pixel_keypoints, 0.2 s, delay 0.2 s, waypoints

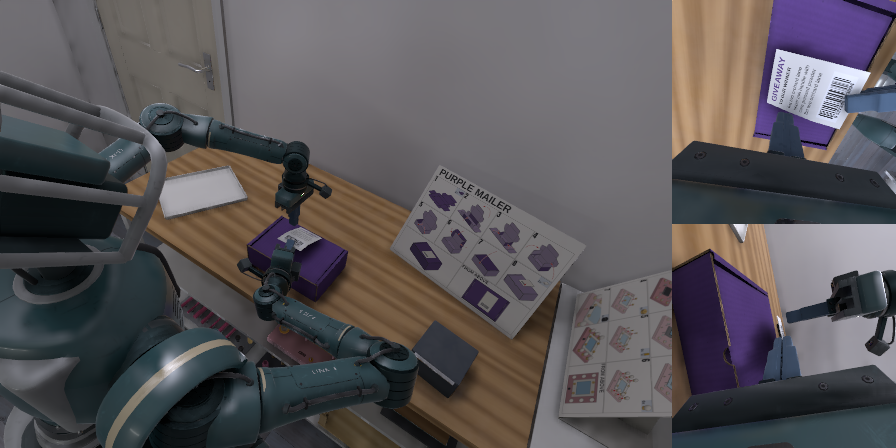R -121 56 945, 10 -54 83, 19 -81 -55, 0. L -118 -10 1007, -11 72 68, -53 54 -66, 0. Base. Camera 821, 10 -73 -68

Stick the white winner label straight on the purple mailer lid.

R442587517452548517453536513 L471470516466521512471512517 B501501501
